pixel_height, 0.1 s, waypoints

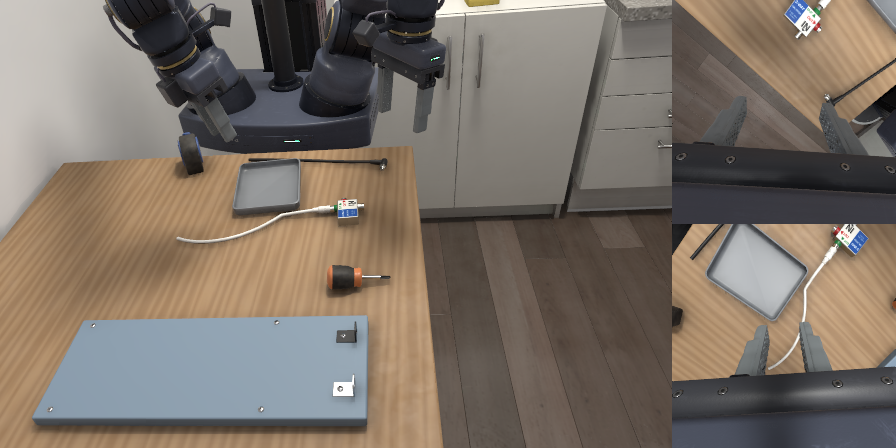R -219 406 753, 24 96 10, 67 -9 -74, 30. L 67 413 768, -10 99 -3, -58 -3 81, 74. Camera 582, -6 63 77, 100 9 0

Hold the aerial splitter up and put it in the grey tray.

R240127176506524493500 L383144124497528503500
